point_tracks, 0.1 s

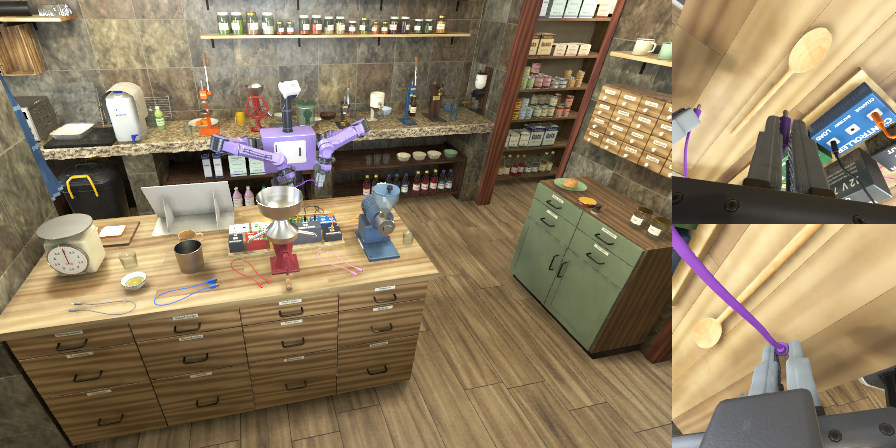R -253 -174 2213, 33 90 27, -88 20 42, 10. L -93 -224 2125, -19 90 39, 66 41 -63, 11. Base. Camera 1128, 1 -85 -53
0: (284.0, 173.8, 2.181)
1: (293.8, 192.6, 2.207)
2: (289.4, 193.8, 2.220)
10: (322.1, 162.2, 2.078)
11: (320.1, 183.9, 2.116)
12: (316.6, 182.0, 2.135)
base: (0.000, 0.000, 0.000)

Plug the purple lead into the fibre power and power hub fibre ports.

0: (277.6, 175.8, 2.149)
1: (285.3, 195.7, 2.170)
2: (282.1, 196.5, 2.175)
10: (318.9, 159.4, 2.071)
11: (313.6, 180.9, 2.091)
12: (311.0, 179.7, 2.103)
